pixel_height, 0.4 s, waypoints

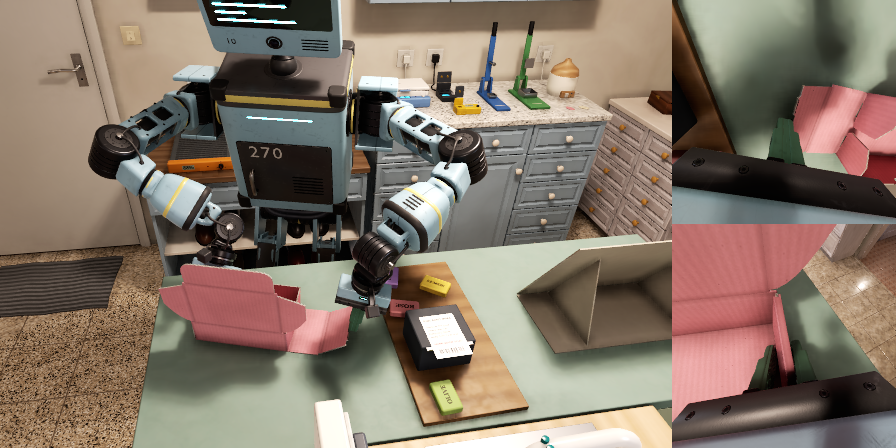R -292 843 832, -25 74 -62, -97 -20 14, 23. L 55 824 784, -17 99 3, -97 -17 15, 0. Base. Camera 870, 1 57 82, 100 -2 0

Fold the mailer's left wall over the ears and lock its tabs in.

R203316017498501502499 L355333017500500498503 B500500500
